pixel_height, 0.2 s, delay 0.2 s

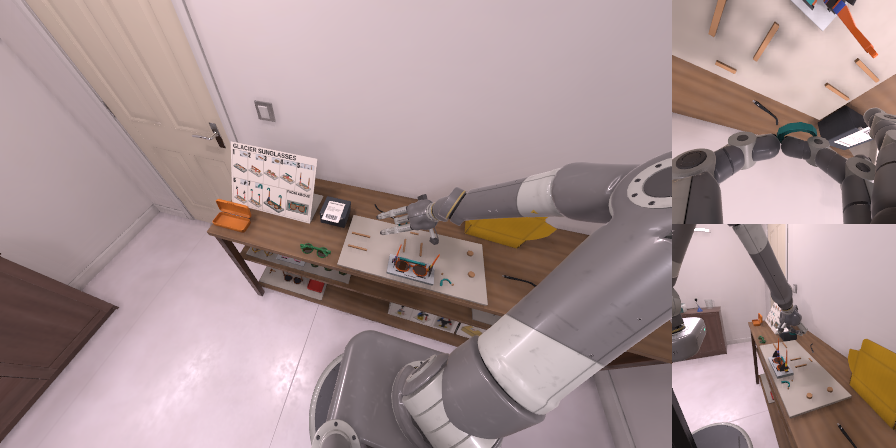R 266 697 553, -23 84 50, -95 -8 -30, 0, tips 0 -16 159, 30 96 176, 0 7 160, -30 97 175. Base. Camera 869, 0 80 61, 100 0 0

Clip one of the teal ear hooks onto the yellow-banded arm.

R416217228482484465499t500513493i500503498m500481488r500503499 B500500500
